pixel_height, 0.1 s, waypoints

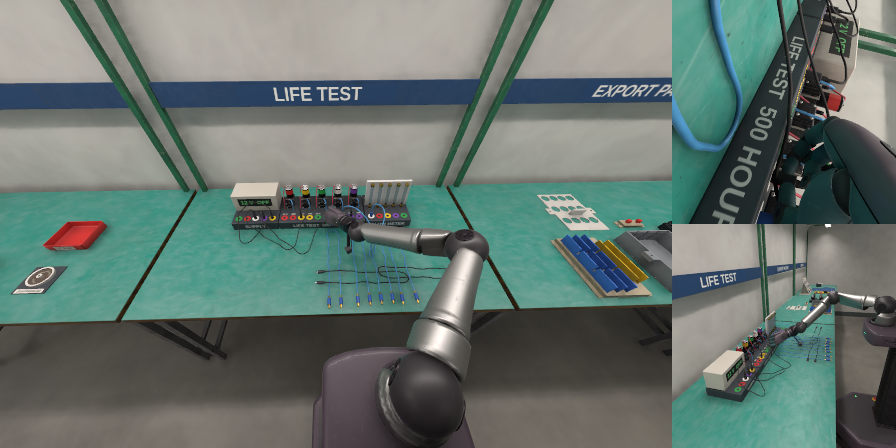R -3 728 722, 13 46 88, -98 -4 17, 0, tips 14 39 106, 18 60 109, 6 44 65, -10 42 58, -22 41 52. Base. Camera 784, 0 74 67, 100 0 0

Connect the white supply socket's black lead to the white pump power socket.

R334213056501499500500t503491501i500504499m500500505r501498506l501499506 B500500501
